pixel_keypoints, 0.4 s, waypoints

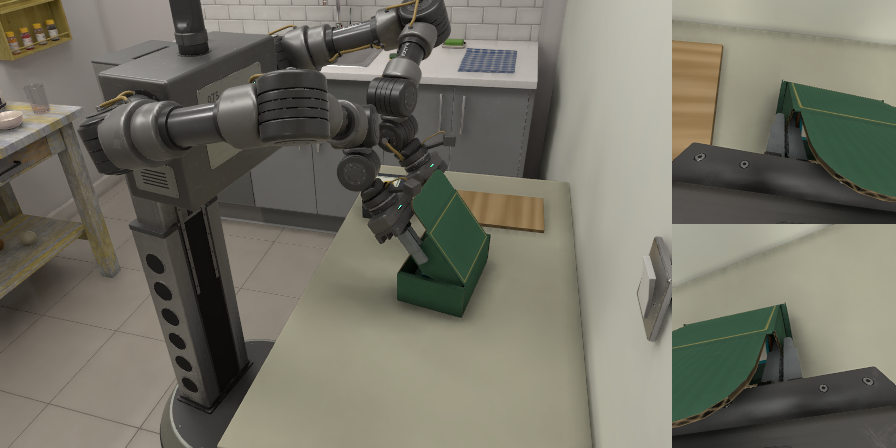R 165 61 1037, 59 79 17, -44 48 -76, 2. L 250 -32 1174, 59 79 17, -47 50 -72, 2. Base. Camera 734, -5 -84 -53

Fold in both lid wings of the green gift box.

R549472500587539504581552495 L582412500612480502614475498 B500500500
